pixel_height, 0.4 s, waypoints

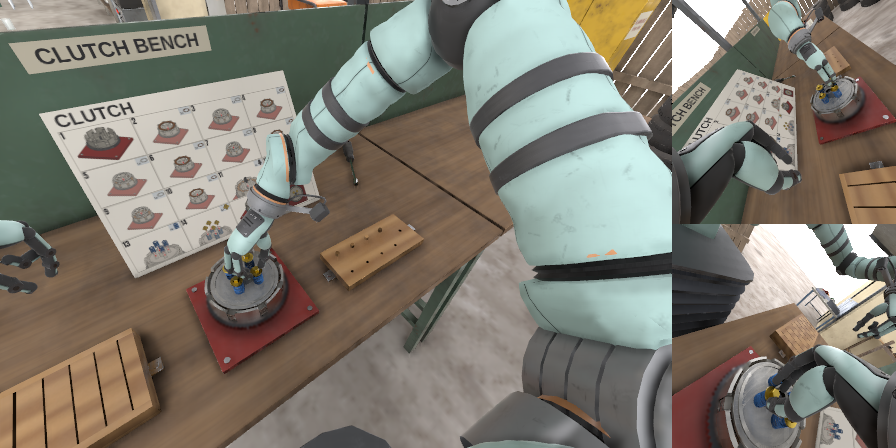R -124 422 300, -1 100 0, -74 0 -67, 15, tips 12 24 104, 20 52 105, 5 52 105. L -364 329 210, 1 100 0, -39 1 -92, 5, tips 13 -27 105, 13 -52 106, 6 -37 62. Base. Head -29 41. Camera 550, 4 71 70, 100 -5 0

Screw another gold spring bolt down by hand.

R254267127500409499496t501500500i500499500m500497499 L038276221500500500501t500500500i500500500m500500500 B500500500
